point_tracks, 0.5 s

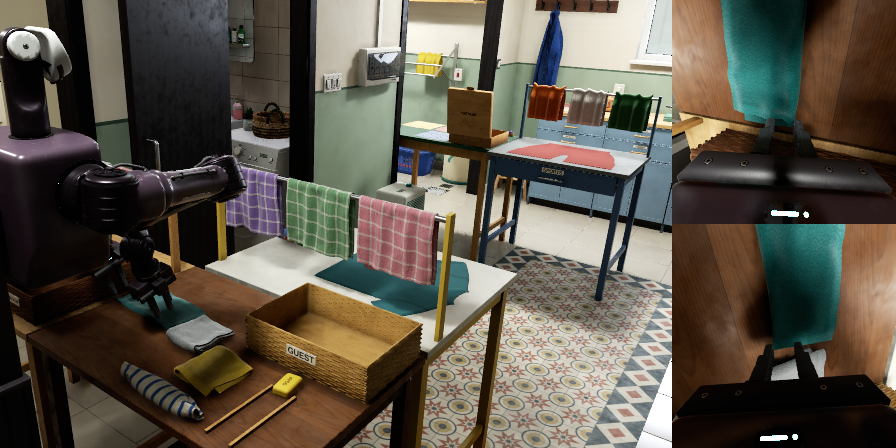R -460 229 1602, 16 82 55, 62 -52 59, 29. L -627 179 1729, 17 82 55, -62 52 -59, 26. Base. Camera 839, 3 -94 -34
0: (148.0, 274.2, 1.535)
1: (155.5, 314.3, 1.587)
2: (169.9, 303.3, 1.617)
10: (101.9, 252.0, 1.663)
11: (110.9, 289.7, 1.716)
12: (124.3, 280.3, 1.743)
base: (0.000, 0.000, 0.000)

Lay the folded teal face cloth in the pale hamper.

0: (147.6, 264.2, 1.543)
1: (149.5, 305.8, 1.589)
2: (167.5, 297.8, 1.614)
10: (120.7, 239.8, 1.695)
11: (124.4, 279.7, 1.733)
12: (141.0, 272.9, 1.757)
